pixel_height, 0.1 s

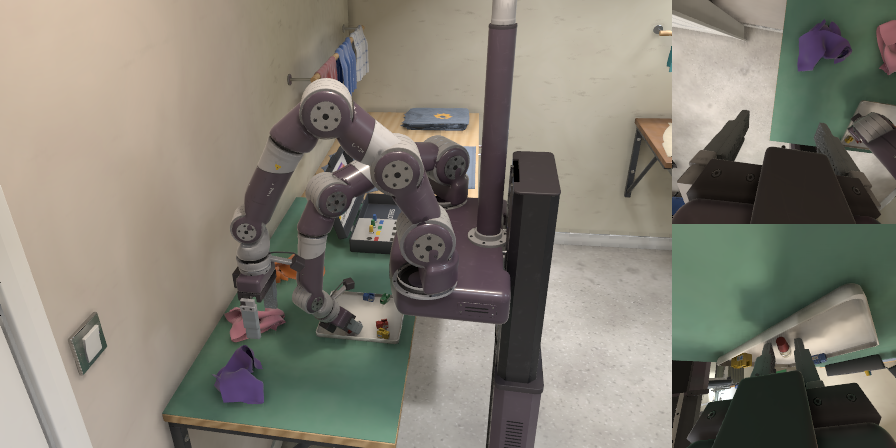R -12 1018 1318, 47 76 45, -69 0 72, 29. L -197 750 1012, 0 100 0, 24 0 97, 94. Base. Camera 1040, -3 47 88, 100 6 0

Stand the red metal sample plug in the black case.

R352325023500500500492 L261316291500500500500
